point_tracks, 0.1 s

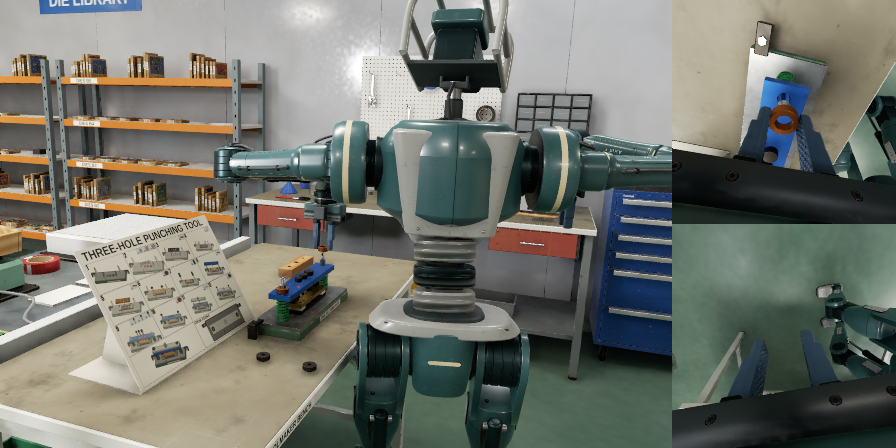R 594 -5 1492, -2 98 21, -12 21 -97, 36. L -36 60 1629, -6 99 12, 93 9 -34, 28. Base. Camera 561, 2 -98 -21
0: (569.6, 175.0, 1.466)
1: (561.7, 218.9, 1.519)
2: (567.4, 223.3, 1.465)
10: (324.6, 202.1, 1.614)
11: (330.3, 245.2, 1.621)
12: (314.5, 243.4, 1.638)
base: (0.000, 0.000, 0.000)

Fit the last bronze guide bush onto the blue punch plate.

0: (569.6, 174.8, 1.466)
1: (561.7, 218.7, 1.518)
2: (567.4, 223.1, 1.464)
10: (324.4, 203.3, 1.615)
11: (325.6, 245.9, 1.626)
12: (318.9, 245.1, 1.633)
